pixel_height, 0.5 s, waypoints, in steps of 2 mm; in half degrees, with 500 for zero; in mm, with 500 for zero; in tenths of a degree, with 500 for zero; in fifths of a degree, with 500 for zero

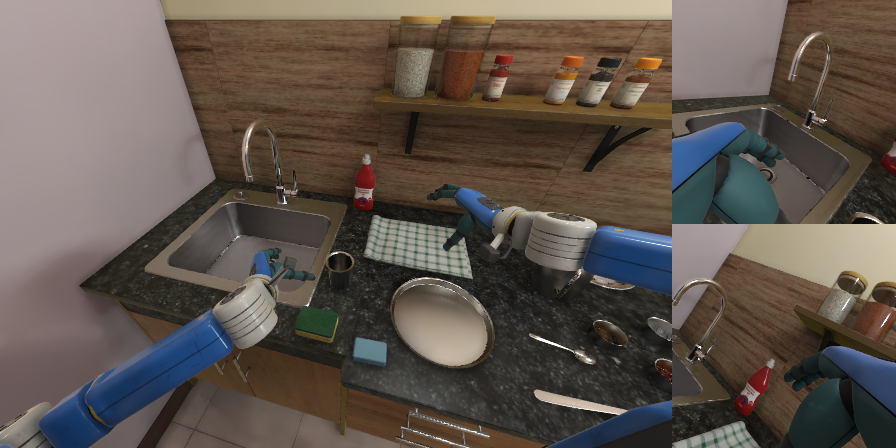R 234 355 459, -33 81 48, -16 -55 82, 96, tips 16 -13 123, 22 106 124, 4 107 126. L -102 446 412, 54 58 61, 75 -1 -66, 96, tips 15 12 123, 21 -104 125, 4 -106 125. Base. Head -9 38. Camera 1420, 0 62 78, 100 0 0

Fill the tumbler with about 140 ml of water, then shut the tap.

R451211541507484479500t500499500i500500500m500500500 L317268469509515493500t500500500i500498499m500500500 B500500500 E500500
